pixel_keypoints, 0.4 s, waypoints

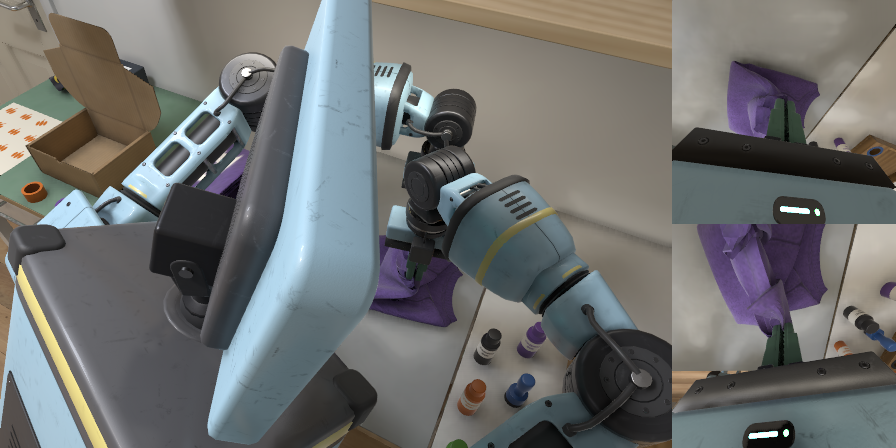R 131 79 755, -2 67 74, 97 21 -16, 3. L 170 -17 840, -1 67 74, 96 21 -17, 3. Base. Camera 743, 2 -67 -74

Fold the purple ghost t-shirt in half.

R609525527590591523600594524 L620437522612508520602506519 B500500500
